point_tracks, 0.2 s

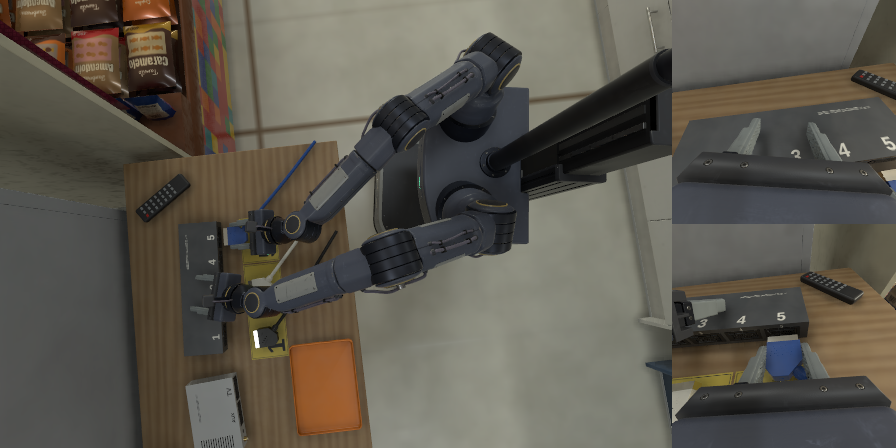R -267 31 924, -85 10 52, -8 -99 7, 47. L -347 176 882, -85 2 52, 9 -98 19, 67. Camera 954, 0 -7 -100
0: (268.6, 230.5, 0.862)
1: (235.3, 247.3, 0.922)
2: (233.9, 222.2, 0.927)
10: (230.8, 296.6, 0.819)
11: (200.8, 275.2, 0.890)
12: (195.0, 309.9, 0.873)

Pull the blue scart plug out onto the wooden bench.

0: (270.1, 230.9, 0.863)
1: (236.8, 245.1, 0.923)
2: (235.6, 224.9, 0.927)
10: (232.6, 293.3, 0.840)
11: (205.3, 273.5, 0.918)
12: (199.0, 307.6, 0.897)
